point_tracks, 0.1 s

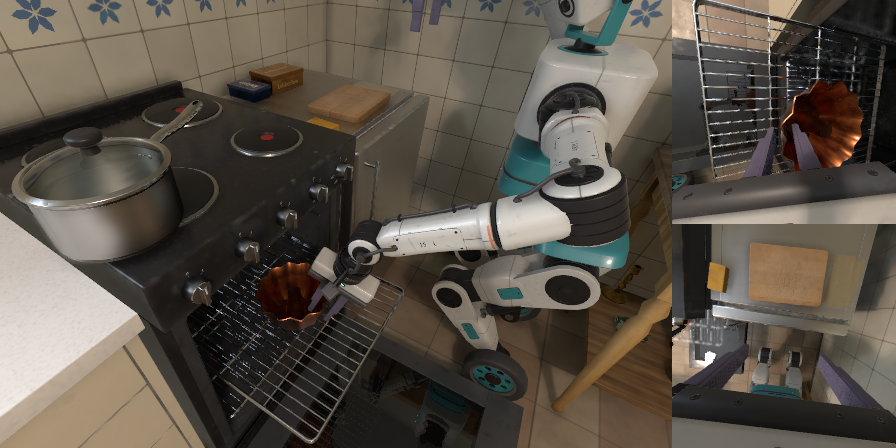R 235 -529 890, -3 78 63, 53 -52 67, 128. L -33 191 758, -34 62 71, -85 -52 5, 31. Camera 1246, 3 -78 -63
0: (434.1, -35.6, 0.814)
1: (414.0, 25.4, 0.840)
2: (433.8, 18.5, 0.939)
10: (339.0, 281.8, 0.673)
11: (310.6, 302.3, 0.759)
12: (329.7, 314.5, 0.757)

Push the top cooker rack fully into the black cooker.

10: (341.1, 279.4, 0.666)
11: (312.2, 300.4, 0.752)
12: (331.5, 312.6, 0.750)
